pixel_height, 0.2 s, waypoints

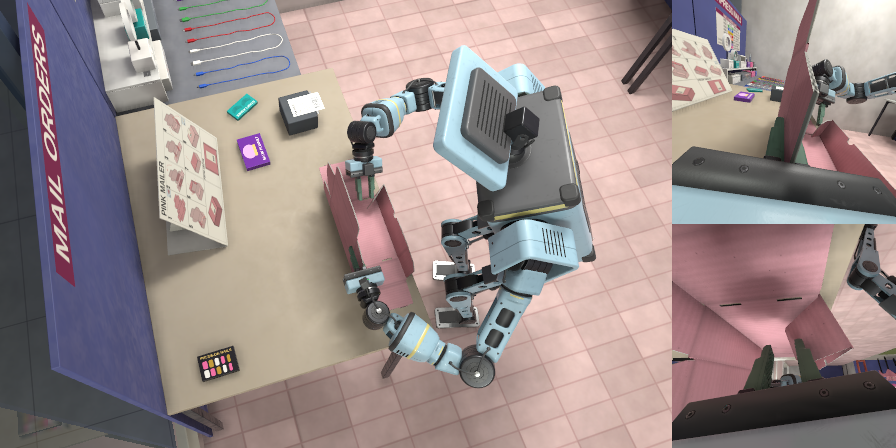R 141 1612 856, 9 70 -71, 94 17 29, 30. L 95 1545 634, -29 -1 96, 95 5 29, 3. Base. Camera 1682, 2 91 42, 100 -3 0

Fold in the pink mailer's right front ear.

R359187073499500499526 L353249137500500500497 B500500500
